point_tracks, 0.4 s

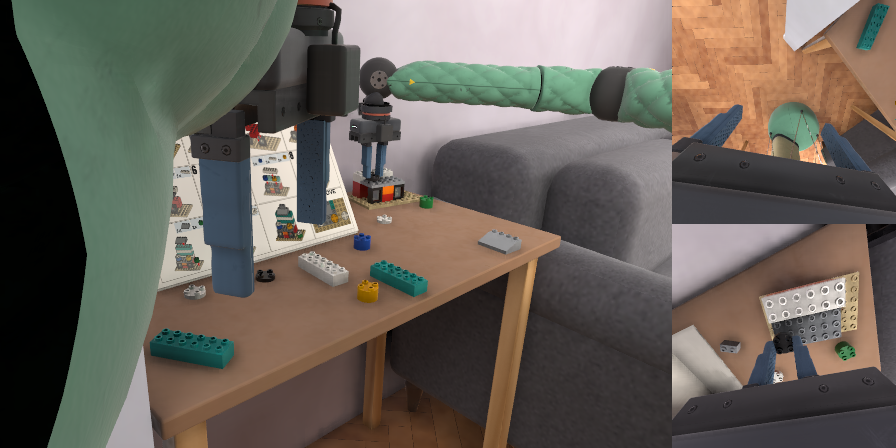R 85 -121 1221, -3 94 33, 85 -15 50, 25. L -36 6 331, -2 94 34, 30 -32 90, 110. Base. Camera 1113, 3 -94 -34
0: (375.0, 118.2, 1.181)
1: (364.0, 171.6, 1.210)
2: (379.8, 169.7, 1.232)
10: (274.9, 28.4, 0.290)
11: (312.8, 203.4, 0.389)
12: (227.7, 274.7, 0.272)
base: (0.000, 0.000, 0.000)

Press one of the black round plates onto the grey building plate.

0: (375.6, 119.3, 1.183)
1: (369.2, 172.1, 1.217)
2: (376.3, 171.2, 1.227)
10: (274.1, 28.9, 0.291)
11: (312.2, 203.7, 0.390)
12: (227.1, 275.2, 0.272)
